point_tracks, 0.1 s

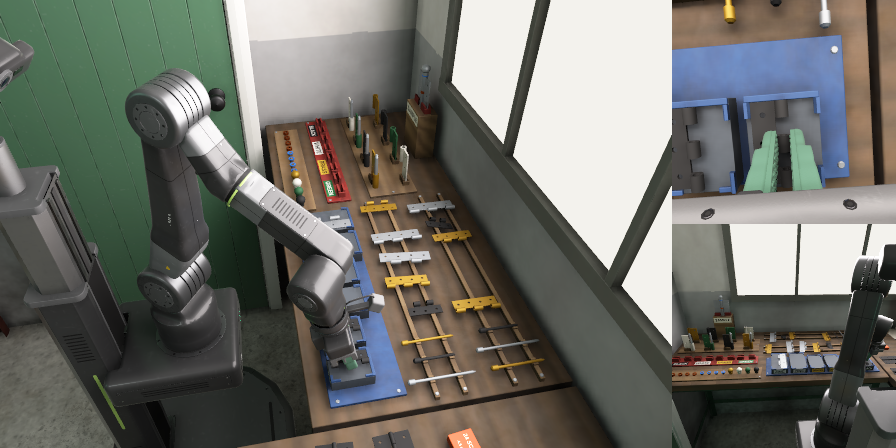R 27 262 988, 27 71 65, 18 62 -76, 10. Base. Camera 881, -2 -77 -64
0: (331.6, 322.2, 0.910)
1: (347.3, 351.9, 1.000)
2: (350.5, 364.9, 0.977)
base: (0.000, 0.000, 0.000)

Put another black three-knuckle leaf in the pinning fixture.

0: (329.8, 323.5, 0.912)
1: (347.8, 354.7, 0.998)
2: (349.9, 363.2, 0.982)
